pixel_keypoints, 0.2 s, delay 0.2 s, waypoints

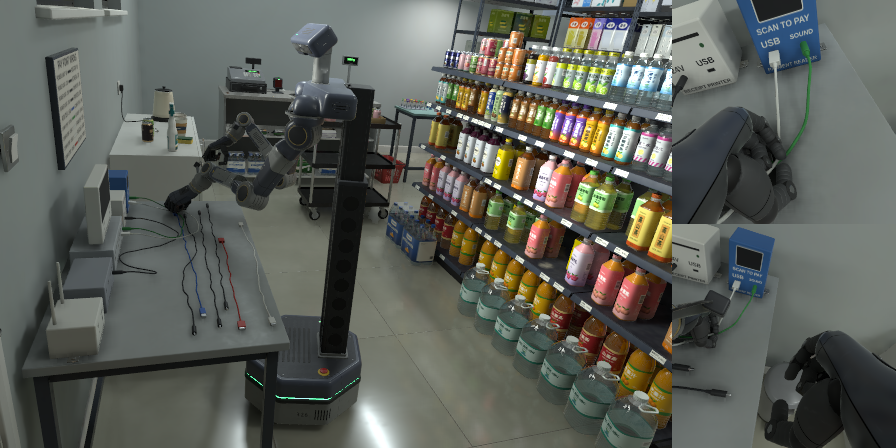R -522 -251 2092, -7 100 3, -99 -7 -9, 13, tips 17 27 106, 17 67 107, 7 44 74, -10 40 66, -21 39 60. L -652 -53 1982, -29 73 62, 86 -10 51, 0, tips 18 -41 107, 18 -62 109, 6 -43 74, -10 -40 66, -21 -39 60. Base. Camera 752, 10 -92 -37

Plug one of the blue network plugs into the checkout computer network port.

R381371500385413500375412500t500499500i500500500m500501499r500501499l500500500 L344444494346477496338479493t500514500i499494498m500500501r500500500l500500499 B500500500
